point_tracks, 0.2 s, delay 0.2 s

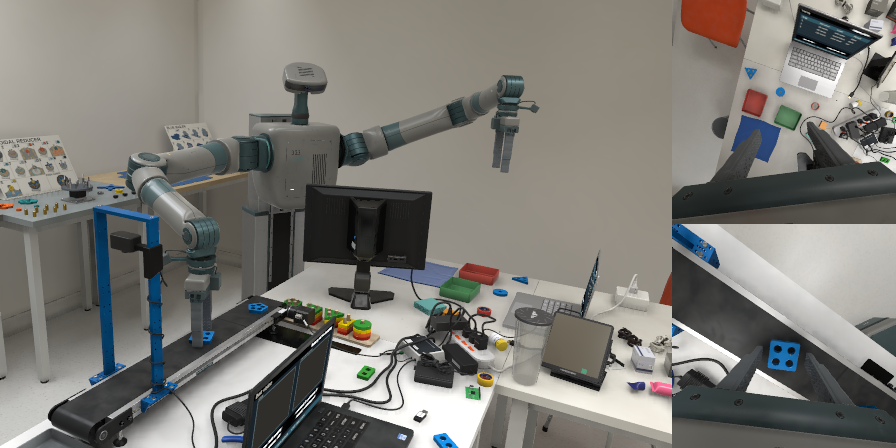R -331 271 1368, -6 96 27, 1 -27 96, 78. L 548 -192 1844, -5 96 26, 1 26 -96, 84. Base. Camera 732, 5 -96 -26
0: (200.7, 287.2, 1.336)
1: (196.1, 341.8, 1.321)
2: (205.8, 323.6, 1.415)
10: (504.1, 129.2, 1.813)
11: (504.2, 168.1, 1.794)
12: (494.9, 163.0, 1.895)
base: (0.000, 0.000, 0.000)

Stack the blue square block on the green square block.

0: (200.8, 288.6, 1.337)
1: (198.3, 339.2, 1.341)
2: (204.1, 328.4, 1.397)
10: (504.0, 129.1, 1.813)
11: (504.1, 168.0, 1.794)
12: (494.8, 163.0, 1.895)
